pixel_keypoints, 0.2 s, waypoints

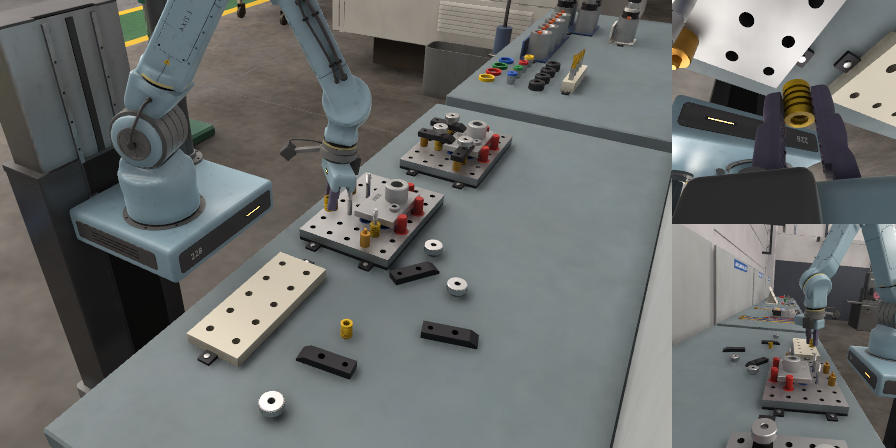R -12 -51 1087, -17 84 52, 21 54 -81, 19. Base. Camera 667, 0 -83 -56

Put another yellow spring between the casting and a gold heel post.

R516354516506432514505439528
